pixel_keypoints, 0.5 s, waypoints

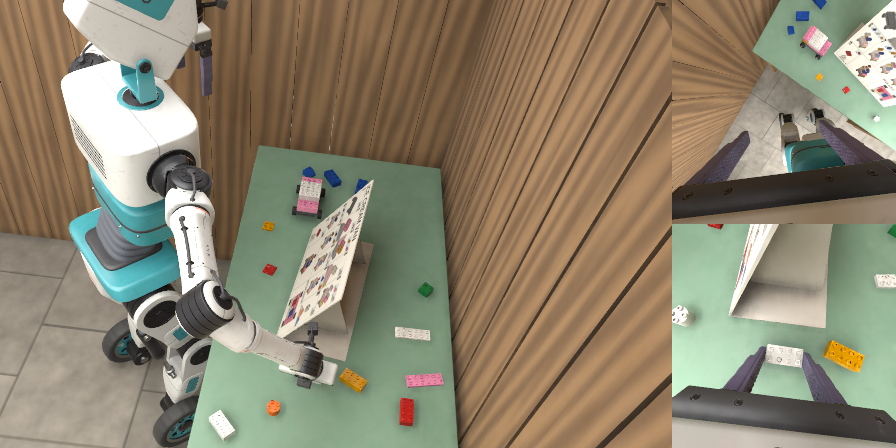R -64 379 1583, -1 32 95, 96 25 -8, 67. L -372 -385 1638, -11 67 73, 61 63 -48, 128. Base. Camera 2182, 11 -67 -74

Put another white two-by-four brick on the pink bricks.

R472714500460716500487728501 L355218500 B500500500
